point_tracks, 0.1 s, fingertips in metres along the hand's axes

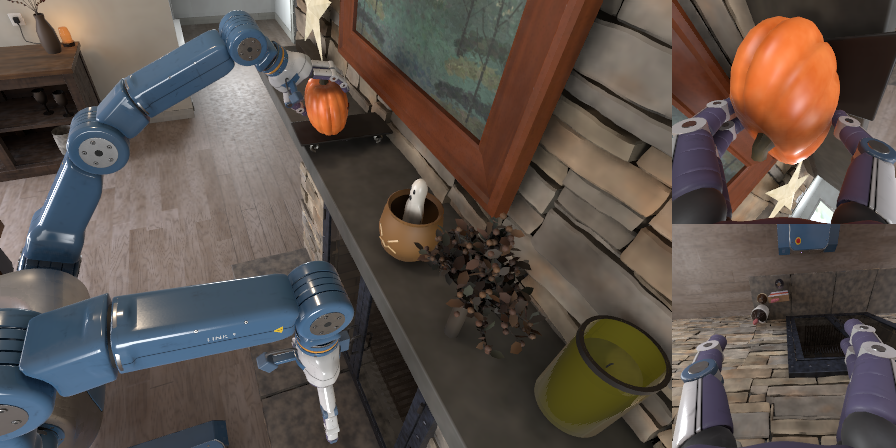R -31 260 637, -4 72 69, -34 -66 67, 126, tips 0 -75 146, 12 74 147, -12 74 147. L -28 -286 887, 58 18 79, -78 38 49, 94, tips 0 62 146, 12 -52 148, -12 -47 147. Camera 1963, 4 -72 -69
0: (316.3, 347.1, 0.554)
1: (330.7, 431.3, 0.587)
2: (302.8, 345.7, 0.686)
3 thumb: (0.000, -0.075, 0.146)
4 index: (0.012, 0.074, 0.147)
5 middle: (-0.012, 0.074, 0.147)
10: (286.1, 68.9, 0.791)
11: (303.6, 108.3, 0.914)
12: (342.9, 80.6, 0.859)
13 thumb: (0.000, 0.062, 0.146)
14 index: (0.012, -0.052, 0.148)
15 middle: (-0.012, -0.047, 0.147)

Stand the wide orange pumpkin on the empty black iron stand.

0: (316.2, 347.3, 0.554)
1: (330.7, 431.4, 0.587)
2: (302.8, 345.7, 0.686)
10: (286.4, 69.8, 0.792)
11: (306.2, 107.3, 0.912)
12: (340.4, 83.2, 0.863)
13 thumb: (0.000, 0.029, 0.146)
14 index: (0.012, -0.030, 0.147)
15 middle: (-0.012, -0.028, 0.145)
